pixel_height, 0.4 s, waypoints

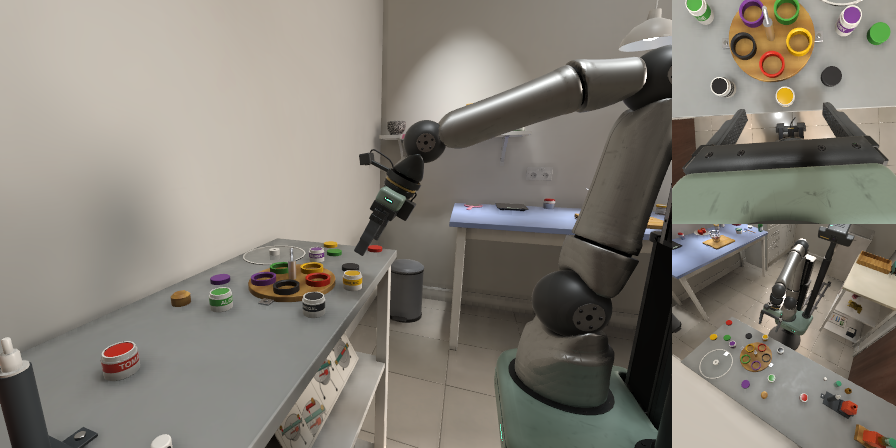R 68 177 657, -43 89 16, 35 0 94, 110. Base. Camera 288, 0 21 98, 100 1 0

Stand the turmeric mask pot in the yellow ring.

R360242103500500500459 B500500500
